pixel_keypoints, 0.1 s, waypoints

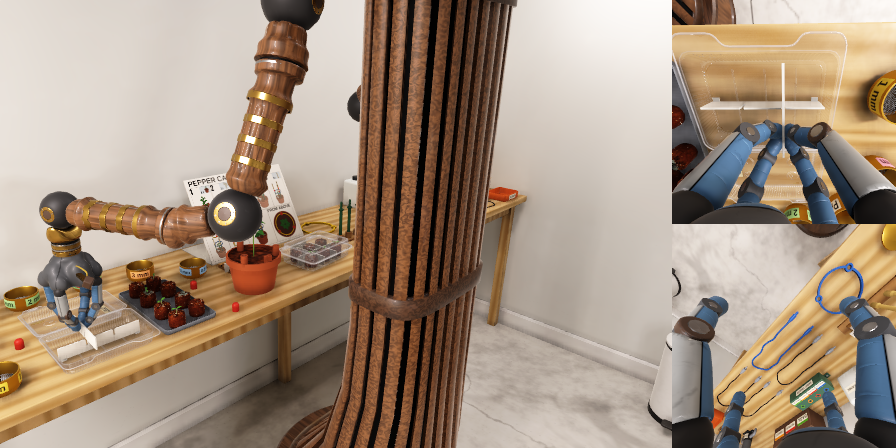R 448 -218 2027, -3 94 33, -68 -26 68, 195, tips 0 -110 179, 109 0 179, 0 109 179, -109 0 179. L -617 235 1210, -3 94 33, 1 33 -94, 3, tips 0 11 179, 12 -1 179, 1 -12 178, -11 0 178. Base. Camera 702, 3 -94 -33

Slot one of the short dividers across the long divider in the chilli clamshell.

R613373500m500500500 L237579502242650505246644499t500486491i479505487m499519488r520501487 B499500500
